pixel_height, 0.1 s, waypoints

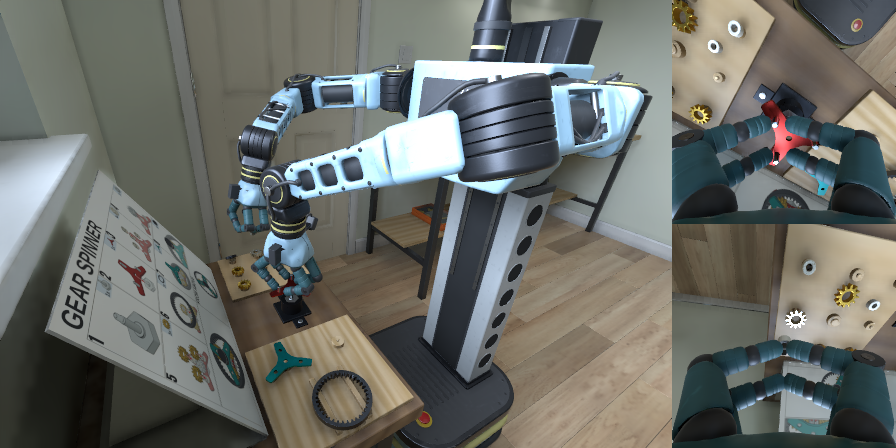R -208 380 670, -20 97 -16, 62 0 -79, 2, tips 19 -9 110, 19 10 110, -19 6 107, -19 -6 107. L -79 397 489, -4 100 4, 89 6 -45, 11, tips 19 9 110, 19 -19 110, -19 -18 110, -19 10 110. Base. Camera 449, 1 46 89, 100 -3 0

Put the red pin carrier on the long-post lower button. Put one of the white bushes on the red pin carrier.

R244234068500500500498t500505497i500492494m500496497r500504497 L288291042501500500489t500495496i500509495m500508495r500493495 B500500500
